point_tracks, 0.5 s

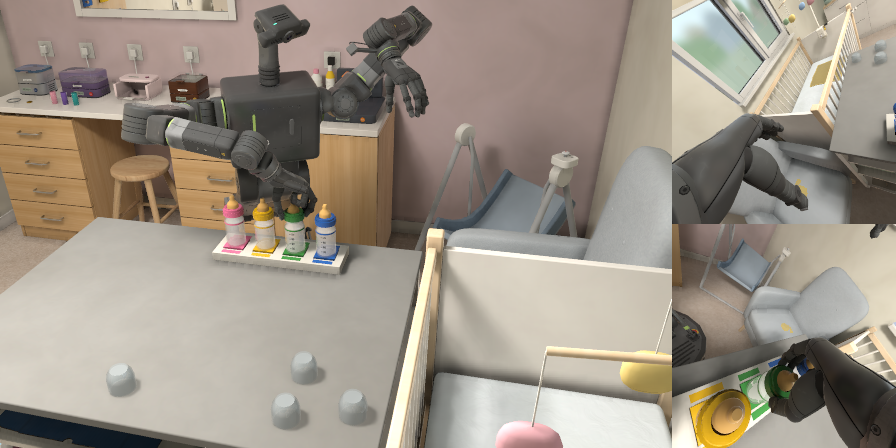R -110 -29 1555, 2 89 46, 92 -20 35, 45, tips 15 16 124, 24 76 125, 6 78 125, -10 43 56, -22 42 51. L 175 -304 1617, 10 94 33, -47 -25 85, 96, tips 15 12 123, 21 -106 124, 4 -106 125, -13 -107 122, -28 -104 102. Base. Camera 848, -2 -88 -47
0: (290.0, 168.8, 1.499)
1: (280.5, 214.4, 1.544)
2: (304.3, 209.4, 1.567)
3: (0.015, 0.016, 0.124)
4: (0.024, 0.076, 0.125)
5: (0.006, 0.078, 0.125)
6: (-0.010, 0.043, 0.056)
7: (-0.022, 0.042, 0.051)
10: (397.2, 63.7, 1.577)
11: (388.4, 107.7, 1.666)
12: (412.6, 111.6, 1.568)
13: (0.015, 0.012, 0.123)
14: (0.021, -0.106, 0.124)
15: (0.004, -0.106, 0.125)
16: (-0.013, -0.107, 0.122)
17: (-0.028, -0.104, 0.102)
base: (0.000, 0.000, 0.000)

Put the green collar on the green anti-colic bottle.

0: (289.9, 174.6, 1.508)
1: (283.3, 215.7, 1.572)
2: (301.2, 218.7, 1.556)
3: (0.018, 0.049, 0.115)
4: (0.023, 0.060, 0.122)
5: (0.005, 0.062, 0.121)
10: (397.1, 63.6, 1.577)
11: (388.3, 107.7, 1.665)
12: (412.5, 111.5, 1.567)
